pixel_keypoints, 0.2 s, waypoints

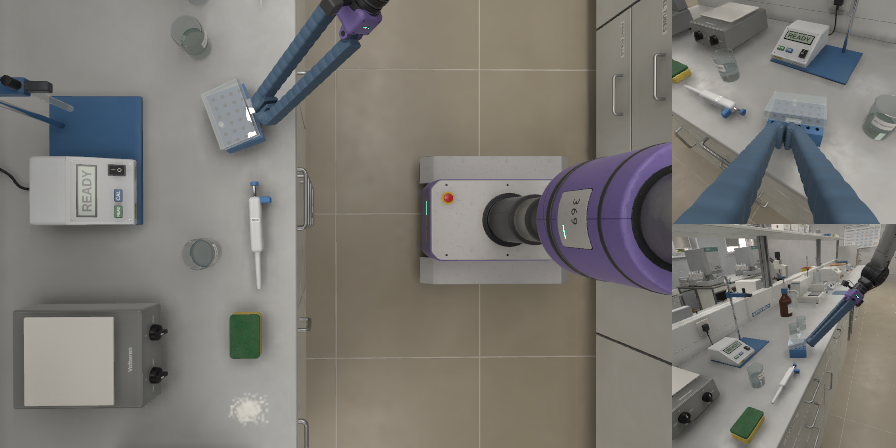R -141 -237 953, -61 40 69, -46 -88 11, 0. Camera 1028, 2 1 -100

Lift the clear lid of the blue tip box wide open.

R461270487432333488425317488
